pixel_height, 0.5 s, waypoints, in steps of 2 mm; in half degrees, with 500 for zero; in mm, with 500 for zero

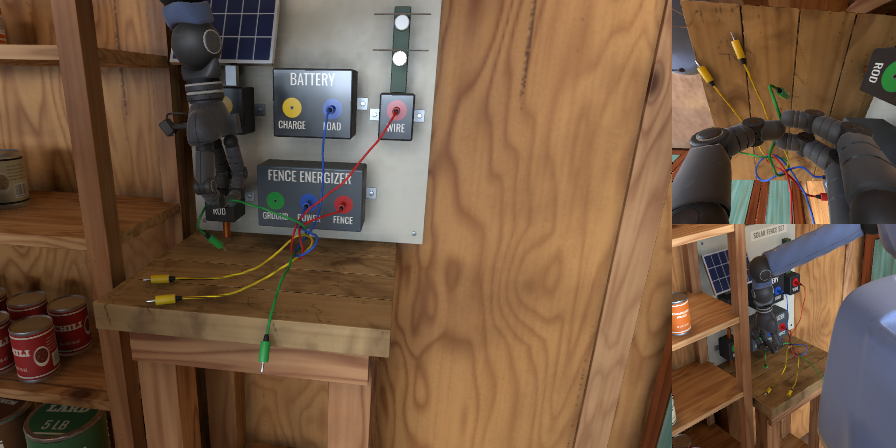R -190 206 775, 12 99 0, 16 -2 99, 0, tips 0 -10 158, 15 6 159, -15 0 159. Camera 1093, 1 29 96, 100 -2 0

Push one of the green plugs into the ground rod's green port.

R224205443500501500500t500517488i500486492m500488492
